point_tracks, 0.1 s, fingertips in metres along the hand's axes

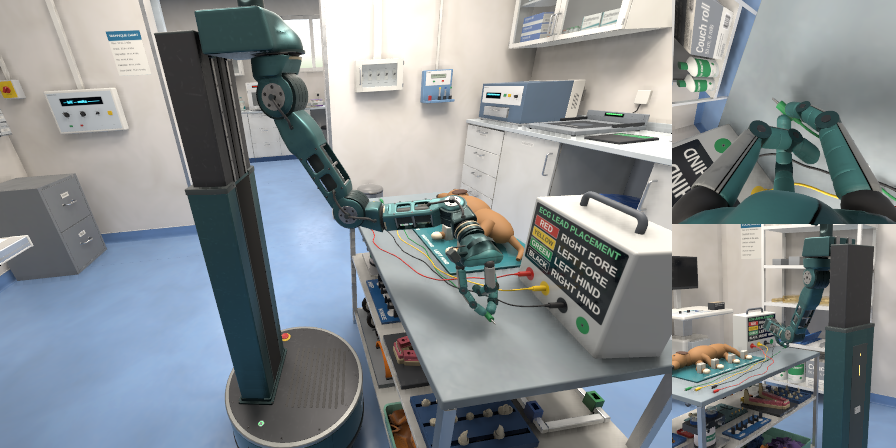R 330 182 668, 12 98 -16, -9 17 98, 17, tips 0 29 106, 9 5 154, -9 5 154. Base. Camera 518, -5 -91 -42
0: (475.6, 251.8, 0.686)
1: (491.3, 307.3, 0.649)
2: (481.5, 305.6, 0.686)
3 thumb: (0.000, 0.029, 0.106)
4 index: (0.009, 0.005, 0.154)
5 middle: (-0.009, 0.005, 0.154)
base: (0.000, 0.000, 0.000)

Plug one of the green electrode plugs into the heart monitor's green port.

0: (475.5, 251.6, 0.687)
1: (491.8, 307.0, 0.649)
2: (482.3, 305.7, 0.683)
3 thumb: (0.000, 0.029, 0.107)
4 index: (-0.008, -0.005, 0.144)
5 middle: (0.008, -0.005, 0.144)
